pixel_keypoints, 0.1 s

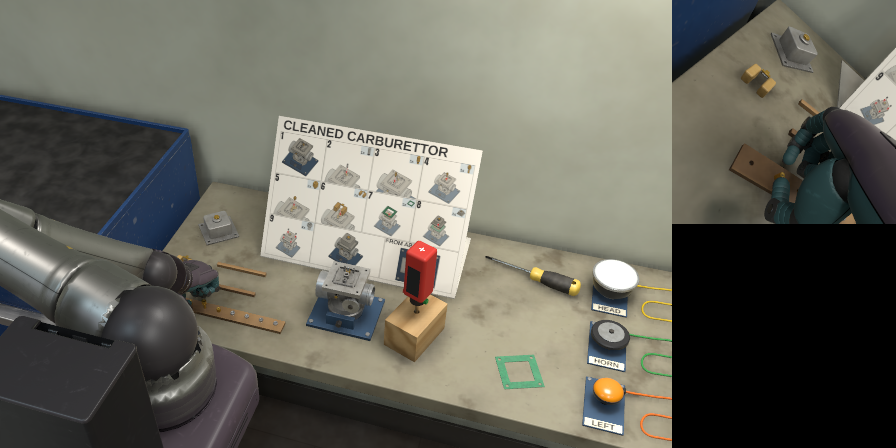R -285 157 1488, 2 73 68, 31 -65 69, 6, tips 18 32 106, 18 62 108, 6 43 74, -10 40 66, -21 39 60. Base. Camera 1097, 0 -76 -65

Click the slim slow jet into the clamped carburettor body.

R348553500356620501359610499t500503500i501495500m500500500r500500500l500500500 B500500500
